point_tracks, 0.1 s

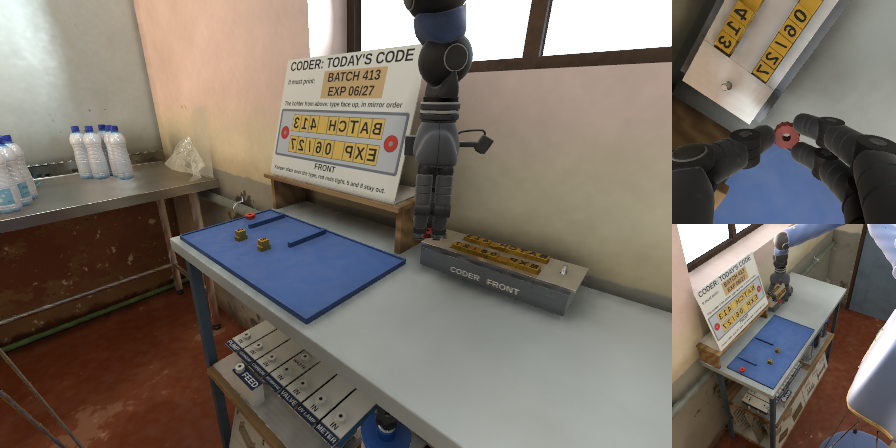R 163 1 596, 1 93 37, -21 37 -91, 15, tips 0 -20 176, 15 18 178, -15 18 178. Base. Camera 320, -2 -93 -36
0: (433.8, 155.6, 0.551)
1: (426.4, 219.8, 0.612)
2: (427.2, 227.2, 0.580)
3: (0.000, -0.020, 0.176)
4: (0.015, 0.018, 0.178)
5: (-0.015, 0.018, 0.178)
base: (0.000, 0.000, 0.000)

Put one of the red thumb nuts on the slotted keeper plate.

0: (446.9, 151.7, 0.584)
1: (439.7, 214.3, 0.638)
2: (440.6, 218.2, 0.620)
3: (0.000, -0.015, 0.175)
4: (0.015, 0.014, 0.177)
5: (-0.015, 0.014, 0.177)
